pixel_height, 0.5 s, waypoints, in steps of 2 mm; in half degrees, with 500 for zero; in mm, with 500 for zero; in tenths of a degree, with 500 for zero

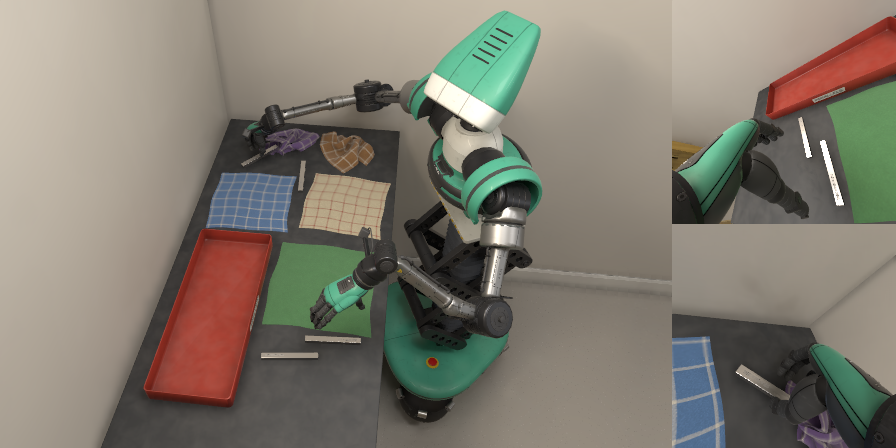R -279 1338 1586, -1 100 0, -65 0 76, 32, tips 15 23 124, 24 70 125, 6 71 126, -10 40 66, -21 39 60. L 3 1196 811, 0 100 0, 97 0 26, 96, tips 15 12 123, 21 -106 124, 4 -106 125, -13 -107 122, -28 -104 102. Base. Camera 2229, 0 74 68, 100 0 0

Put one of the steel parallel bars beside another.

R258154433500500500501t500500500i500500500m500500500r499500500l500500501 L337310517 B500500500
